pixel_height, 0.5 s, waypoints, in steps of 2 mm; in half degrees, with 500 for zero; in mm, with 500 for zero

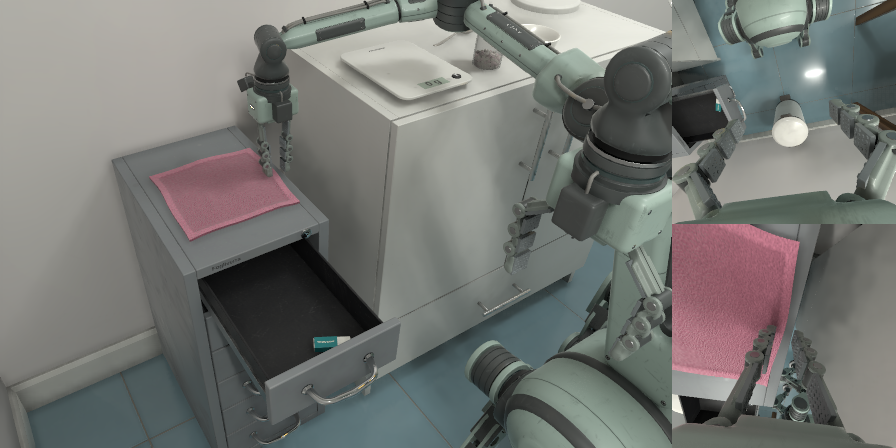R -104 638 967, 0 100 0, 85 0 53, 26. L 231 413 383, 0 100 0, 54 0 -84, 116. Camera 1283, 1 63 77, 100 -2 0

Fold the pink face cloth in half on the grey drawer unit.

R275166318500500500500 L563307435
